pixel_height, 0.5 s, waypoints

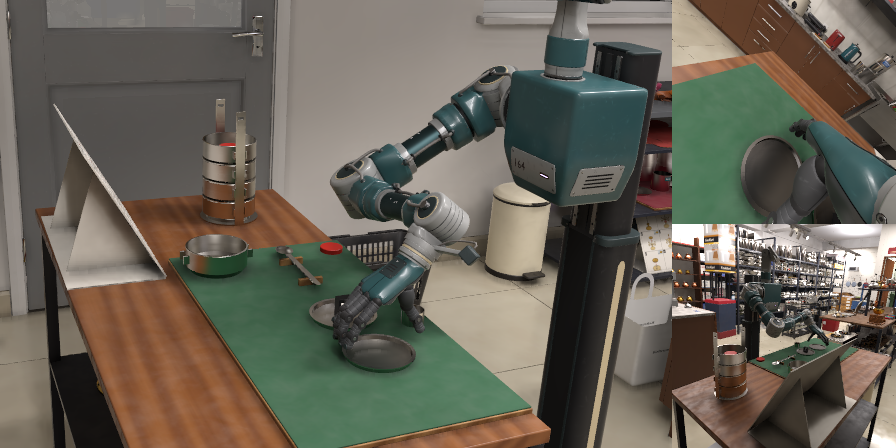R 118 690 1348, -3 100 -2, -85 -4 -53, 96, tips 15 -27 114, 21 121 115, 4 121 116, -12 122 112, -28 117 92. Base. Camera 737, 2 34 94, 100 -5 0

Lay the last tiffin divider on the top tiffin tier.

R380354016501500499500t500500500m499500500r500500500l500501499 B500500500
